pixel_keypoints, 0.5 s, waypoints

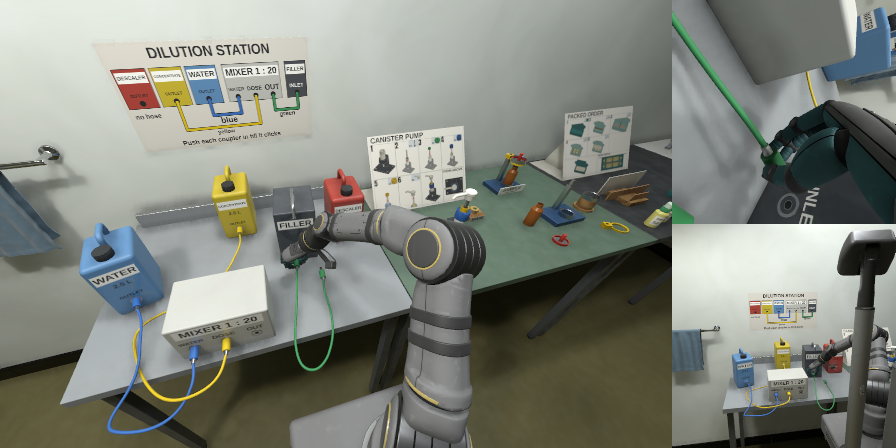R -121 119 786, -2 46 89, -98 14 -10, 12, tips 12 25 104, 20 49 105, 5 49 105. Base. Camera 658, 0 -76 -65

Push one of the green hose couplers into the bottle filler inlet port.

R454535508462556506456558507t502513496i499493498m500495498
